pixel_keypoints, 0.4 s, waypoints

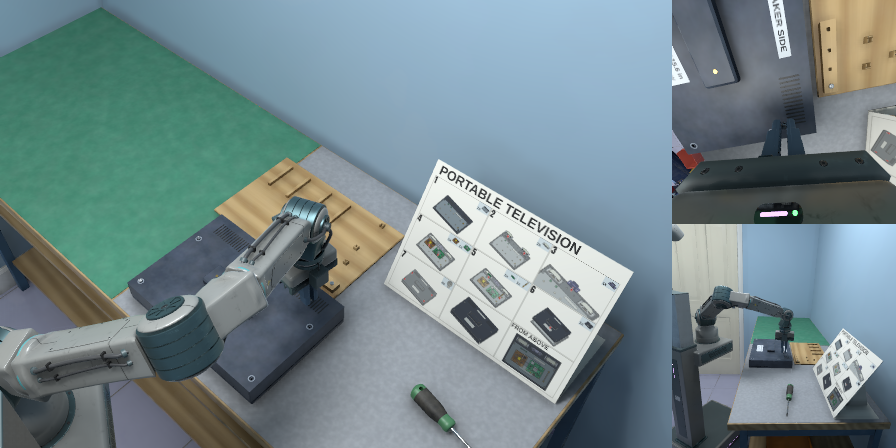R -53 141 1459, 1 66 75, 76 -49 43, 8. Base. Camera 1286, -1 -66 -75

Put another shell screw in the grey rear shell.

R466574486467637486469624487 B500500500
